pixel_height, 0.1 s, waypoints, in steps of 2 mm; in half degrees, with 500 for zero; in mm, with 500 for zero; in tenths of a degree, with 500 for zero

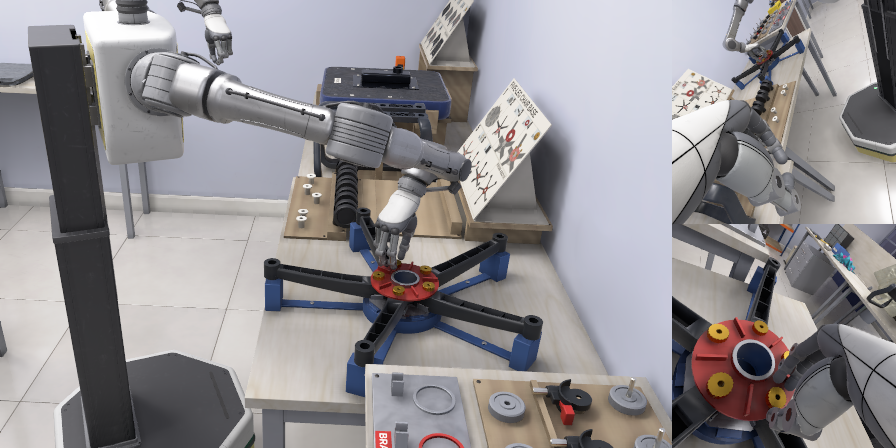R 161 741 1279, 0 100 0, -63 -1 -78, 29, tips 15 28 134, 26 74 135, 7 73 135, -11 44 71. L -361 528 2119, 0 100 0, -54 0 84, 4, tips 17 -36 122, 19 -66 124, 7 -47 80, -11 -43 71. Base. Camera 1620, 2 46 89, 100 -4 0

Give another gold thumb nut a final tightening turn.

R395259438500499500499t500500500i500499500m500500500r500500499 L216062546500500501499t500500500i500500500m500500500r500500500 B500500501
